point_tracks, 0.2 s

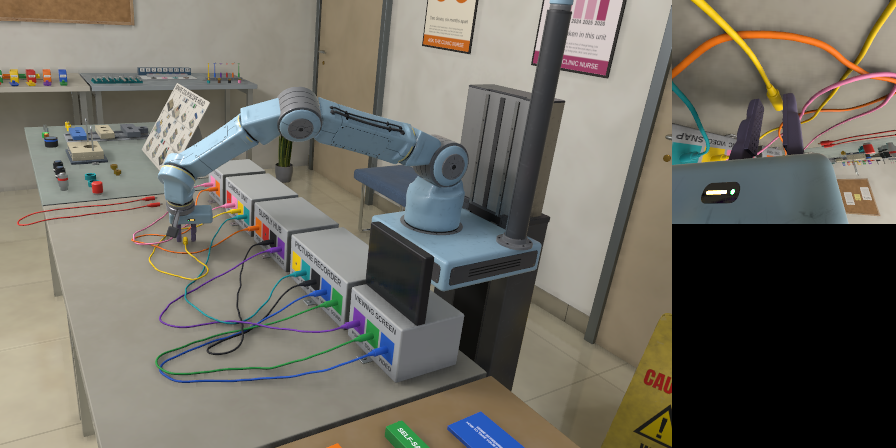R -400 33 1495, -13 80 59, -96 3 -26, 24. Base. Camera 630, 7 -93 -37
0: (179.3, 197.5, 1.425)
1: (189.2, 235.4, 1.501)
2: (171.7, 236.1, 1.490)
base: (0.000, 0.000, 0.000)

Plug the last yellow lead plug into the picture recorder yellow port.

0: (179.5, 199.6, 1.428)
1: (189.4, 237.4, 1.504)
2: (172.0, 238.1, 1.493)
